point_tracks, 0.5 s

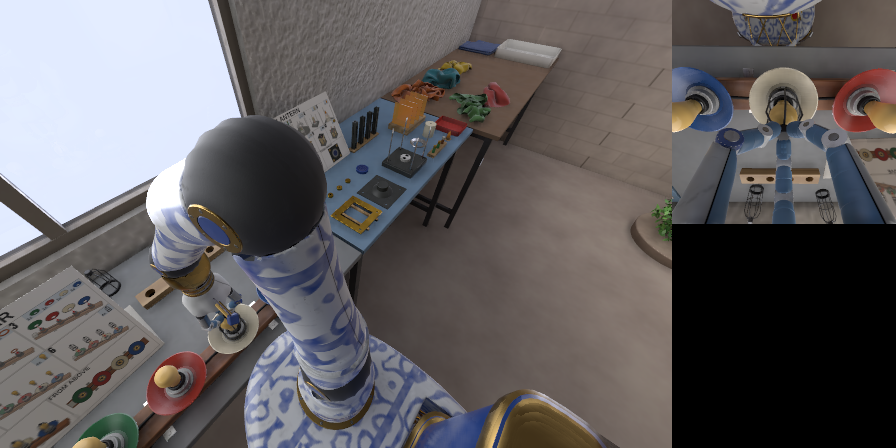R -268 208 628, -4 63 77, -93 26 -26, 9, tips 0 -13 146, 11 6 145, -11 6 146. Base. Camera 1603, 0 -65 -76
0: (203.1, 289.1, 0.535)
1: (227.3, 309.7, 0.632)
2: (214.2, 314.0, 0.624)
3: (0.000, -0.013, 0.146)
4: (0.011, 0.006, 0.145)
5: (-0.011, 0.006, 0.146)
base: (0.000, 0.000, 0.000)

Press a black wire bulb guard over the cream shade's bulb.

0: (203.2, 288.6, 0.535)
1: (226.5, 309.8, 0.631)
2: (215.4, 313.5, 0.624)
3: (0.000, 0.002, 0.138)
4: (-0.007, -0.004, 0.133)
5: (0.007, -0.004, 0.134)
